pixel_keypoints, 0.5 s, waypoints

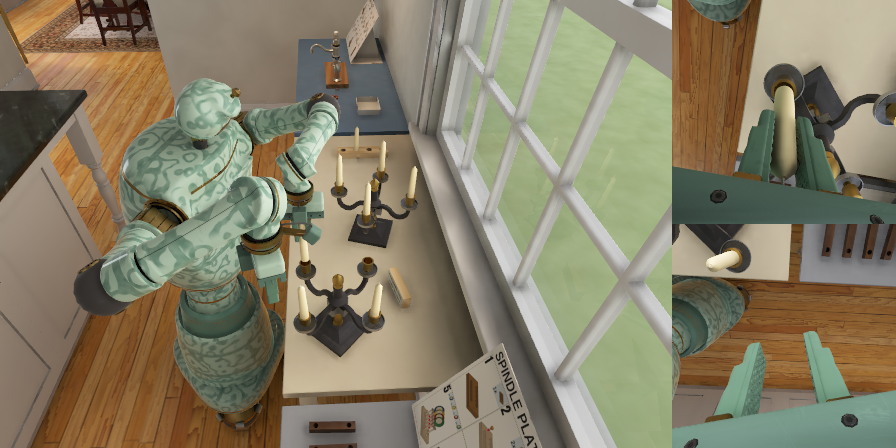R -123 120 802, 0 74 67, 32 64 -70, 34. L -83 30 1073, 2 76 65, 100 -5 3, 17. Base. Camera 1023, 0 -74 -68

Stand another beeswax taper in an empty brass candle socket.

R427526500431578500437610500 L462466507472522506461523506 B500500499
